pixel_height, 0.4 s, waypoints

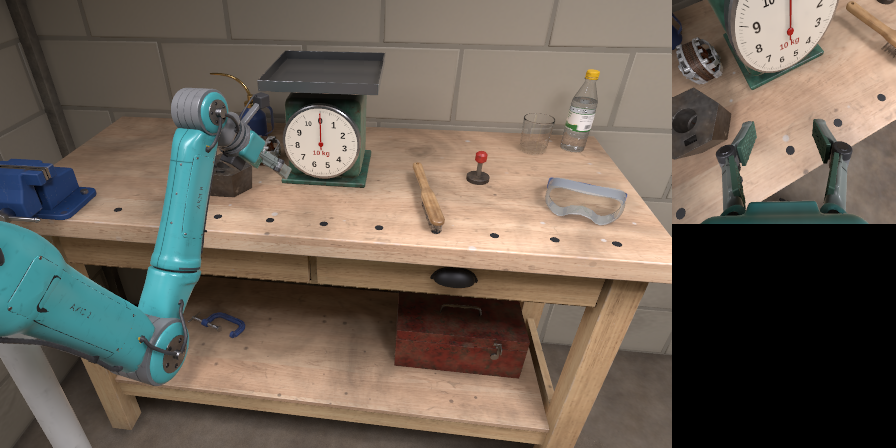R -144 453 905, 38 73 56, 82 2 -58, 70. Camera 572, -1 55 83, 100 1 0

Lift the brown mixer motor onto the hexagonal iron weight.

R237137135500481503500
